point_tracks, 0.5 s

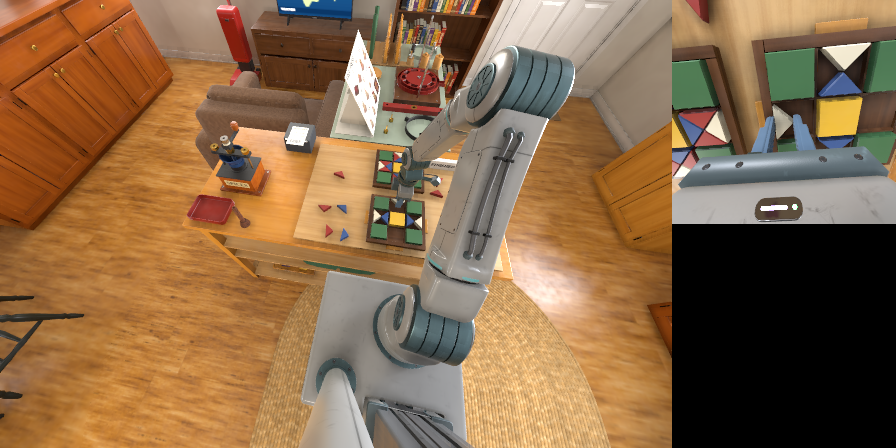R 242 -89 865, 0 49 87, -17 86 -48, 26. Base. Camera 757, 0 -48 -88
0: (406.2, 179.5, 0.760)
1: (397.9, 195.3, 0.876)
2: (397.5, 204.9, 0.854)
base: (0.000, 0.000, 0.000)

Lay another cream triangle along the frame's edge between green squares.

0: (406.1, 179.7, 0.761)
1: (397.9, 193.9, 0.880)
2: (397.3, 206.6, 0.851)
